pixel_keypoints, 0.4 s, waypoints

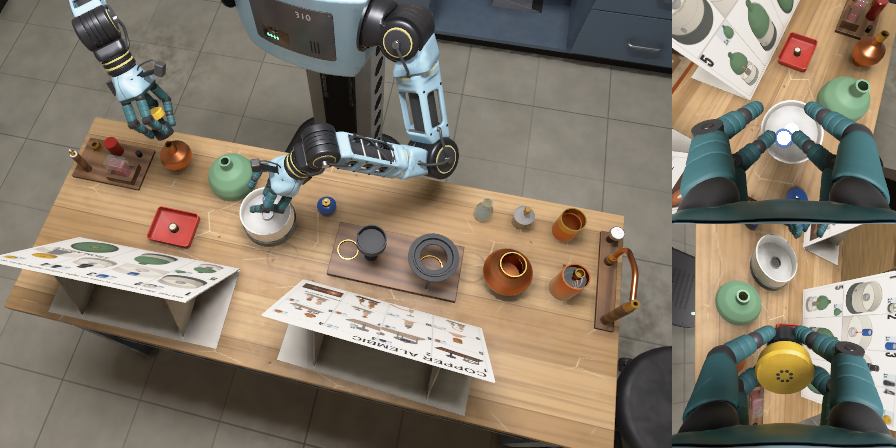R -376 -208 1146, 37 75 55, -19 64 -74, 17, tips 19 -16 130, 19 17 130, -19 17 130, -19 -16 131. L -163 -58 1163, -61 40 68, -15 -91 40, 42, tips 19 29 131, 19 -29 131, -19 -16 130, -19 17 130. Base. Camera 1214, -5 -39 -92

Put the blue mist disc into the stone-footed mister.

R292278499327350495323357505t499511496i503484493m504482493r504518492 L450432548419445546421486545i500498500m500511496r500489496 B500500499
